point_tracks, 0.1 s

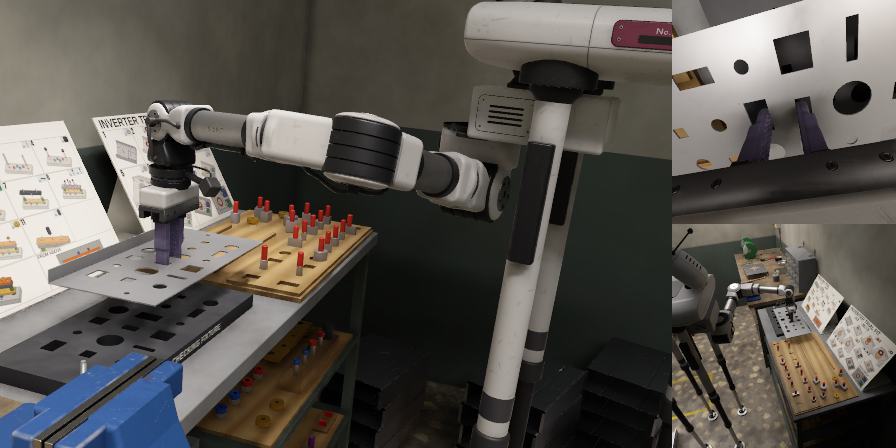R -279 52 1092, -9 96 25, -29 22 -93, 28. Camera 1294, 9 -96 -25
0: (169.8, 184.1, 1.062)
1: (175.4, 250.6, 1.115)
2: (160.0, 258.1, 1.070)

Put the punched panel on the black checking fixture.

0: (158.1, 189.5, 1.006)
1: (159.3, 261.6, 1.046)
2: (152.4, 265.0, 1.027)
